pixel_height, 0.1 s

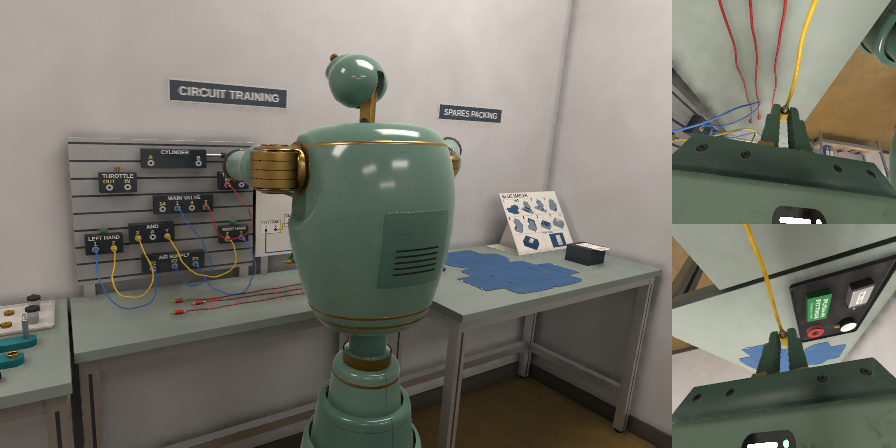R 236 392 1570, 45 86 25, -48 -1 88, 12. L -111 392 1357, -45 86 -24, 47 0 -88, 12. Base. Camera 523, 1 20 98, 100 -5 0

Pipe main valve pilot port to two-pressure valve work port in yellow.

R397245131500500500488 L293258131500500500488 B500506500
